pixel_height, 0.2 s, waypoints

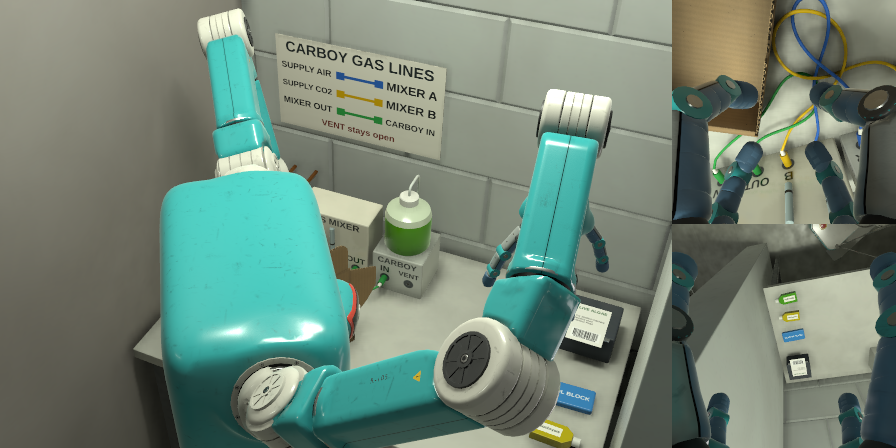R 248 718 788, 0 100 0, -17 0 99, 126, tips 0 -73 123, 72 0 123, 0 72 123, -72 0 123. L -157 1241 1425, -1 100 0, -100 -1 0, 49, tips 0 31 123, 31 0 123, 0 -31 123, -31 0 123. Base. Camera 1426, -1 63 78, 100 2 0

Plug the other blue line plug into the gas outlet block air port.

R545270708500500500500 L270294090500506499501t500500500i500500499m500500500r500500500 B500500500
